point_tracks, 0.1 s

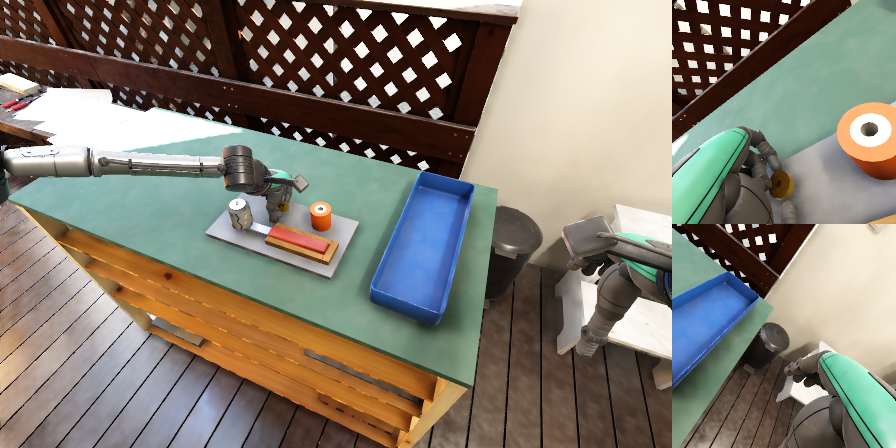R 291 92 381, 1 68 74, 41 -67 62, 96, tips 15 -12 123, 21 106 124, 4 106 126, -13 107 122, -28 104 102. L -123 -32 754, 0 68 73, -25 71 -66, 21, tips 17 -22 107, 17 -72 108, 7 -43 72, -10 -40 62, -21 -39 56. Base. Camera 541, -1 -68 -74
0: (656.7, 234.5, 0.293)
1: (585.9, 345.7, 0.345)
2: (580.1, 264.0, 0.417)
3: (0.015, -0.012, 0.123)
4: (0.021, 0.106, 0.124)
5: (0.004, 0.106, 0.126)
6: (-0.013, 0.107, 0.122)
7: (-0.028, 0.104, 0.102)
10: (275.2, 167.9, 0.666)
11: (278.9, 215.4, 0.740)
12: (285.2, 203.5, 0.767)
13: (0.017, -0.022, 0.107)
14: (0.017, -0.072, 0.108)
15: (0.007, -0.043, 0.072)
16: (-0.010, -0.040, 0.062)
17: (-0.021, -0.039, 0.056)
base: (0.000, 0.000, 0.000)

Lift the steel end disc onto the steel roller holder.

0: (657.6, 234.5, 0.293)
1: (587.0, 345.9, 0.345)
2: (581.1, 264.3, 0.416)
5: (0.004, 0.105, 0.125)
10: (275.1, 167.8, 0.666)
11: (278.9, 215.4, 0.740)
12: (285.2, 203.5, 0.767)
14: (0.016, -0.072, 0.108)
15: (0.007, -0.043, 0.074)
16: (-0.010, -0.040, 0.065)
17: (-0.021, -0.038, 0.058)
